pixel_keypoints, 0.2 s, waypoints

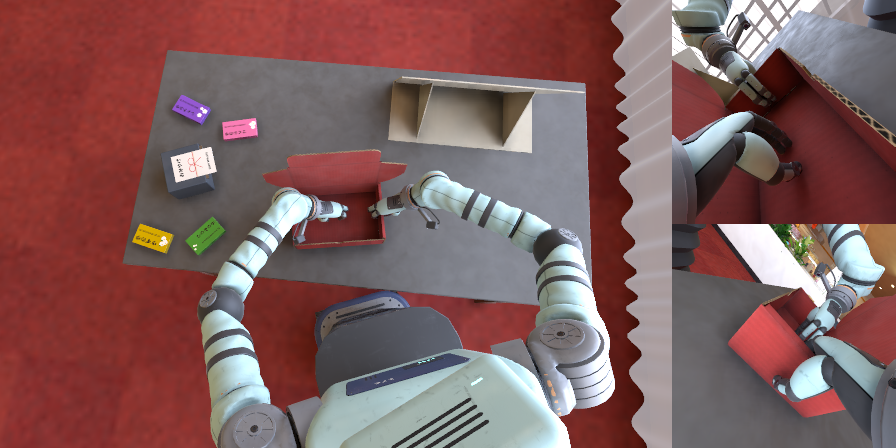R 129 -26 1108, -8 22 97, -99 5 -9, 4, tips 14 38 101, 17 54 104, 3 54 105. L -9 -18 1120, 3 21 98, -97 23 -2, 23, tips 13 -23 104, 18 -58 105, 3 -58 105. Base. Camera 1886, -2 -21 -98

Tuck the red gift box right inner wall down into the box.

R556466497548483497543484497t504524485i499478490m501487494 L494474507486494506504487506t500503501i499499501m500499501 B501500500
